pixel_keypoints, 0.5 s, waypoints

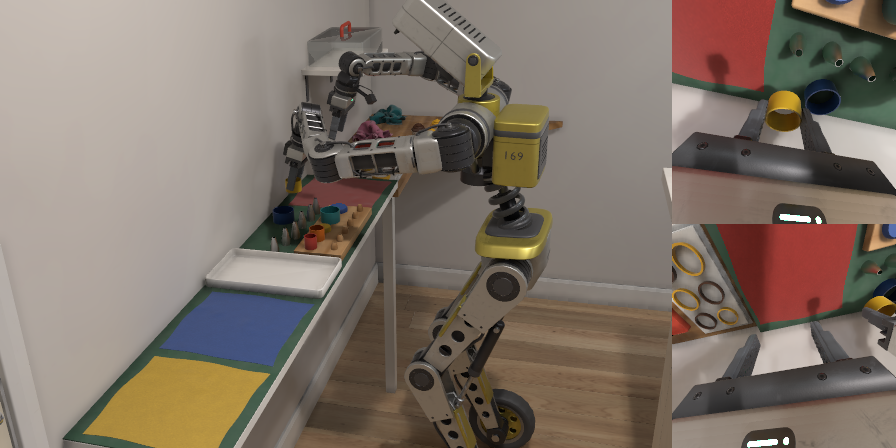R 2 -277 2310, -21 86 46, -28 40 -87, 71. L -119 -118 2192, -22 86 46, -29 40 -87, 45. Base. Camera 856, -4 -91 -40

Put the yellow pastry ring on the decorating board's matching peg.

R508304500504354500495367500 L492405426479472429485460427 B500500500
